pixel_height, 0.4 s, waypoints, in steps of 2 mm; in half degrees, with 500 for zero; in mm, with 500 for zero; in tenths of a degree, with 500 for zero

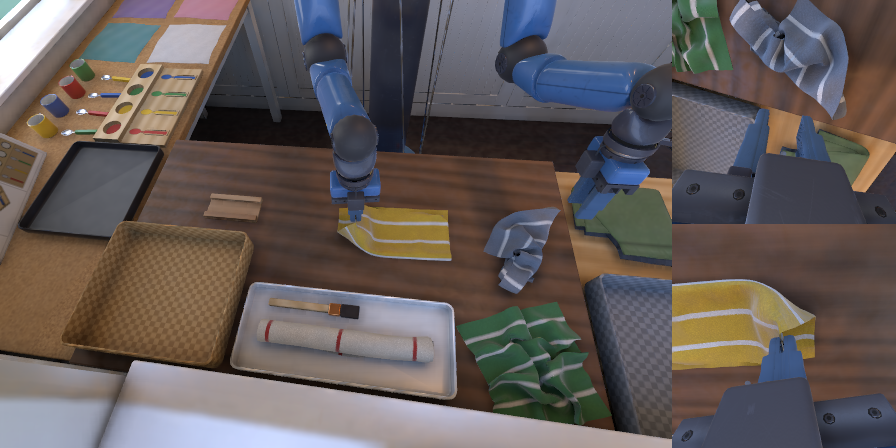R 3 628 375, 0 100 -5, -100 -1 -2, 2. L 432 556 335, -2 98 -21, 11 21 97, 31. Base. Camera 1540, -6 87 49, 100 6 0

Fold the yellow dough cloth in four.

R351217445502505495498 L581204492500500500500 B501499500
